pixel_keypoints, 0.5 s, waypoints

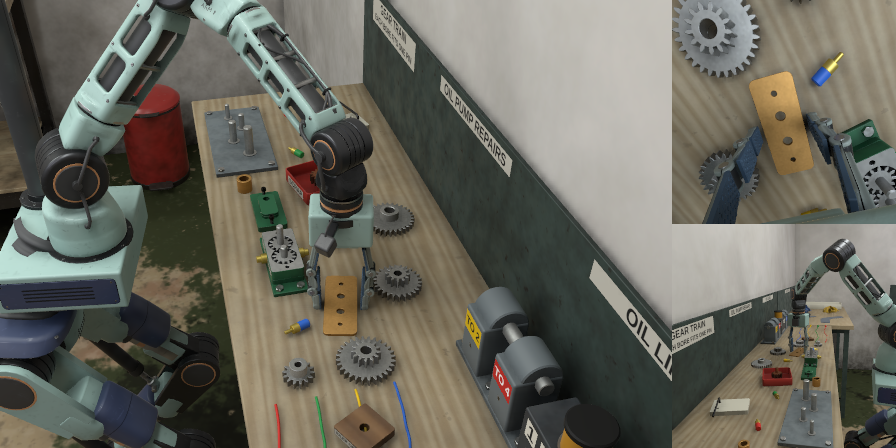R 8 117 1172, 0 80 60, -100 -1 2, 64. Base. Camera 814, 0 -80 -60

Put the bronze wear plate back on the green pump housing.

R504518500522605500485605500 B500500500
